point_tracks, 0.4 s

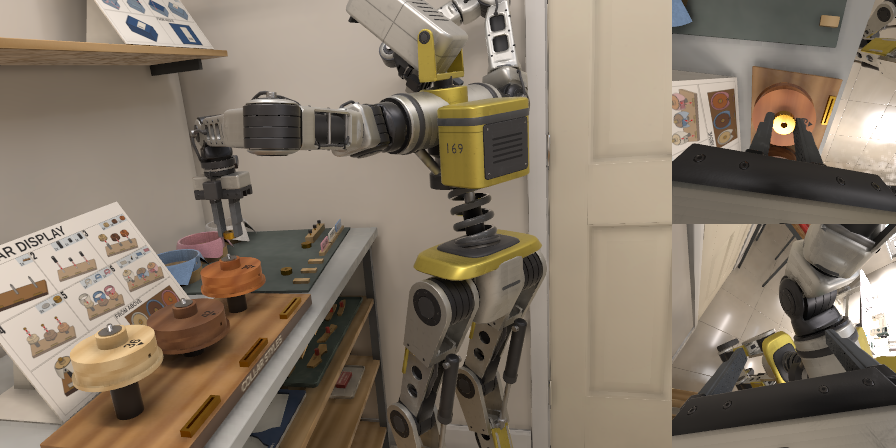R 293 -321 1357, 68 67 -29, 16 -52 -84, 110. L -223 14 1106, 11 96 26, 93 -1 -38, 28. Base. Camera 467, -11 -96 -26
0: (414.7, 71.4, 1.392)
1: (440.2, 116.2, 1.412)
2: (457.3, 79.8, 1.303)
10: (219.3, 173.5, 1.075)
11: (238.8, 229.6, 1.097)
12: (219.4, 229.6, 1.115)
base: (0.000, 0.000, 0.000)

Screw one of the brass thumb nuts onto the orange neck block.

0: (414.6, 71.4, 1.392)
1: (440.2, 116.2, 1.412)
2: (457.3, 79.7, 1.303)
10: (215.1, 182.9, 1.049)
11: (229.5, 240.0, 1.077)
12: (220.8, 240.2, 1.083)
